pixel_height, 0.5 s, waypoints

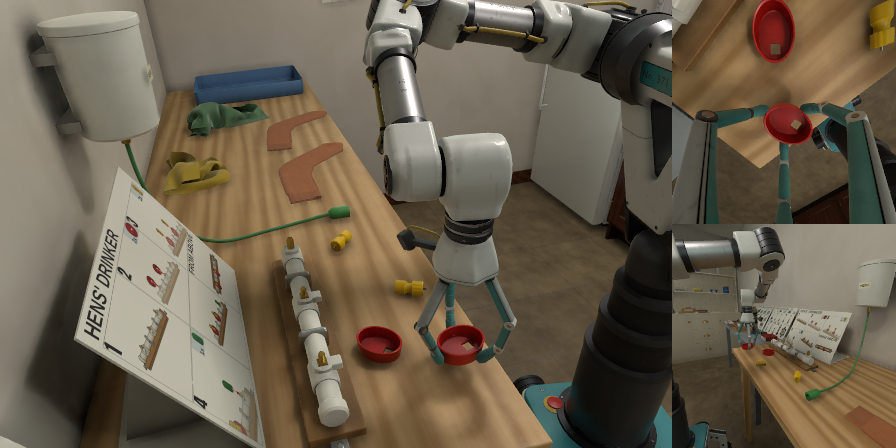R 145 539 508, 0 100 0, 86 0 51, 55, tips 0 -33 199, 30 17 199, -29 17 199. Base. Camera 587, -3 53 85, 100 6 0

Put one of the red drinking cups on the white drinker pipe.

R439338071500448500486t500512497i483490495m517491495 B500500500
